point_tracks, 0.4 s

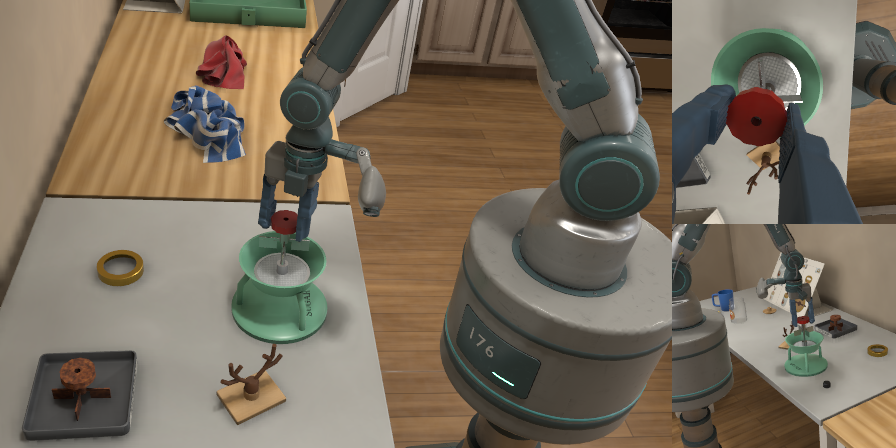R -62 10 1166, -10 79 61, 94 28 -20, 47. Base. Camera 920, 10 -79 -61
0: (303.2, 168.9, 1.093)
1: (279.1, 223.2, 1.173)
2: (316.5, 234.5, 1.159)
base: (0.000, 0.000, 0.000)

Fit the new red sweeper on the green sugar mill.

0: (301.4, 187.7, 1.115)
1: (280.5, 240.7, 1.193)
2: (312.0, 250.3, 1.182)
